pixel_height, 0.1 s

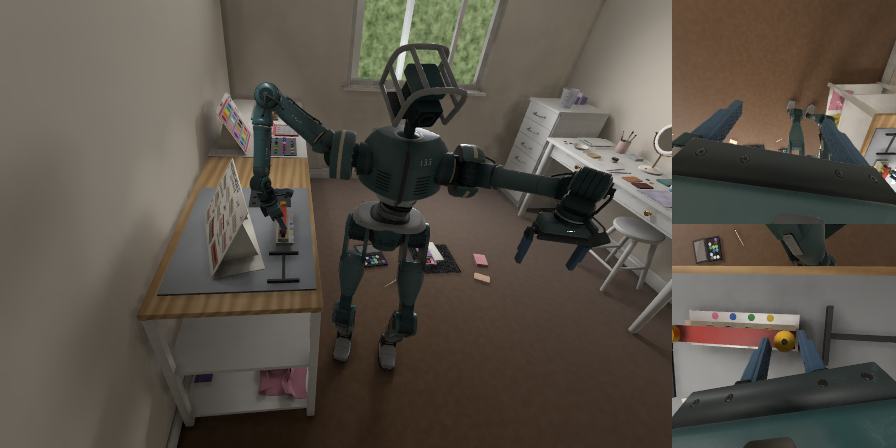R -160 804 1091, 33 93 14, 37 0 -93, 38. L 537 506 598, 0 100 0, -99 0 13, 110. Base. Camera 906, 4 59 81, 100 -7 0

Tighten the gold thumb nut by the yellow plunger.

R281221113500500500500 L544260400 B500500500
